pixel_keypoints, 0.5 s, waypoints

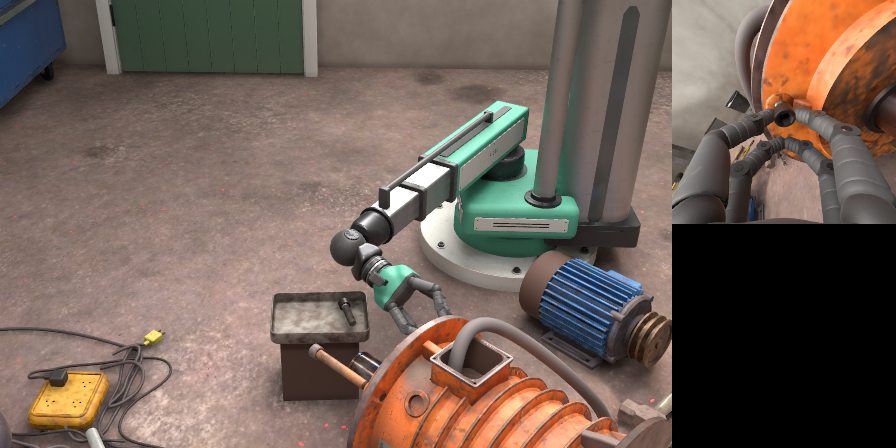R 189 185 1449, 67 56 -48, -61 79 8, 16, tips 19 -15 144, 18 17 147, -18 5 144, -18 -4 144. Camera 1184, -1 -86 -51

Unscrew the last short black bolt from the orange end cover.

R556592500610638502593667499t500495500i500506500m500505501r500495501
